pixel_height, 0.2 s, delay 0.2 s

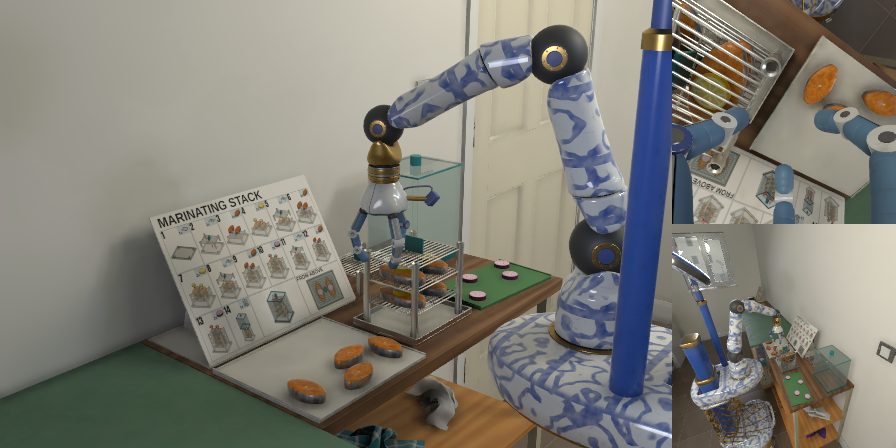R 86 523 1436, 1 100 0, -64 1 -77, 61, tips 0 -41 147, 32 18 147, -32 19 147. Base. Camera 704, 0 30 95, 100 1 0

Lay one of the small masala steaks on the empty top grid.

R359287145500499501501t500502500i502501500m498501500 B500500500
